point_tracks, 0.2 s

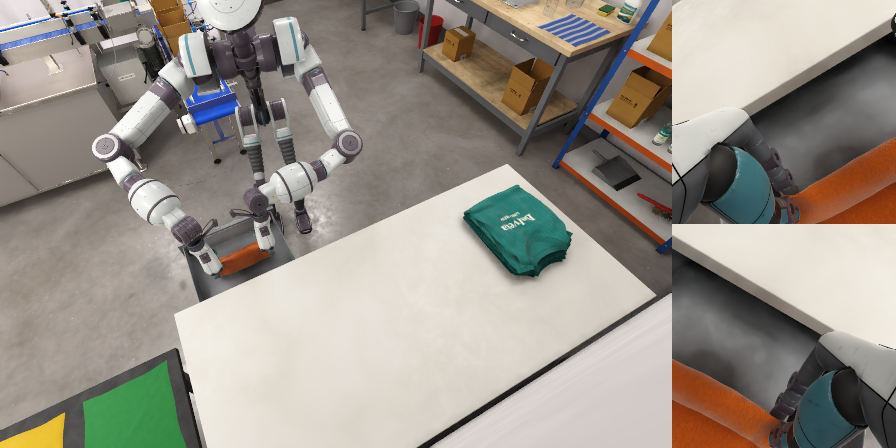R -489 175 1529, -5 26 96, 42 88 -22, 2, tips 21 40 154, 29 62 155, 6 64 153. L -307 101 1574, -13 39 91, -45 -84 30, 1, tips 22 -40 154, 30 -61 155, 7 -63 154. Base. Camera 2094, -5 -59 -81
0: (210.1, 260.2, 1.414)
1: (217.1, 262.5, 1.532)
2: (219.0, 267.3, 1.527)
3: (0.021, 0.040, 0.154)
4: (0.029, 0.062, 0.155)
5: (0.006, 0.064, 0.153)
10: (262.4, 236.5, 1.465)
11: (262.8, 244.3, 1.578)
12: (264.8, 248.6, 1.571)
13: (0.022, -0.040, 0.154)
14: (0.030, -0.061, 0.155)
15: (0.007, -0.063, 0.154)
base: (0.000, 0.000, 0.000)

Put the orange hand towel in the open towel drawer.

0: (211.4, 262.9, 1.423)
1: (218.9, 266.4, 1.540)
2: (220.6, 270.6, 1.535)
3: (0.026, 0.080, 0.137)
4: (0.028, 0.036, 0.142)
5: (0.007, 0.055, 0.148)
10: (263.5, 238.9, 1.475)
11: (264.7, 248.4, 1.585)
12: (266.5, 252.3, 1.578)
13: (0.026, -0.079, 0.138)
14: (0.028, -0.036, 0.142)
15: (0.007, -0.052, 0.148)
